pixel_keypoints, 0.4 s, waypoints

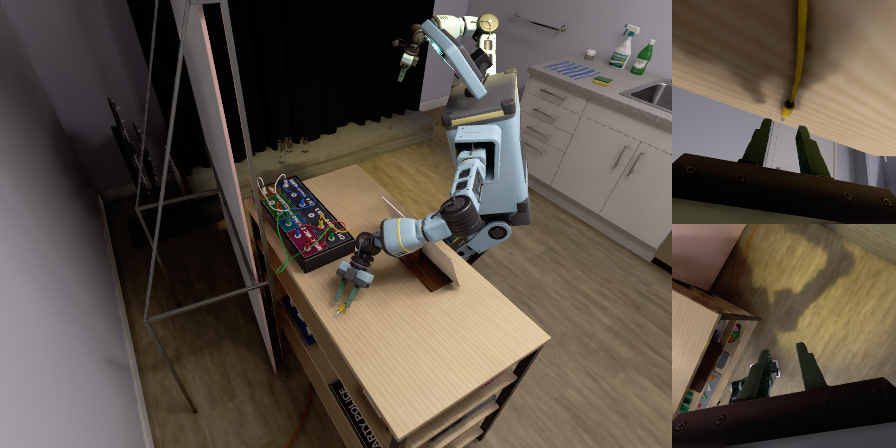R 317 -714 1906, -23 67 71, 33 -63 70, 33. L 22 255 1291, -42 91 1, 81 38 -44, 33. Base. Camera 1086, 0 -75 -66

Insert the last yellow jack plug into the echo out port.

R572245500 L521572516 B500500500
